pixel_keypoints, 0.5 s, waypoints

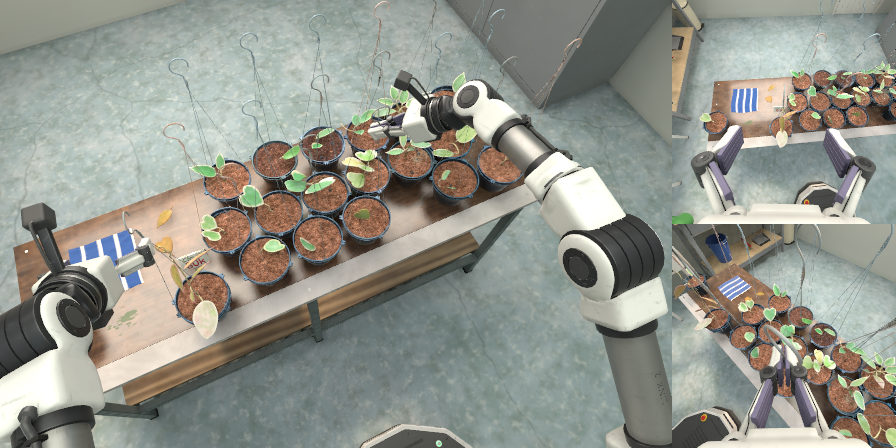R 85 -191 881, -71 4 70, 35 -84 41, 1. L -314 45 596, -20 -27 94, 95 -27 13, 96. Camera 1891, 0 -44 -90

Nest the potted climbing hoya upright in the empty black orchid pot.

R591342501536376491545343509 L243602499
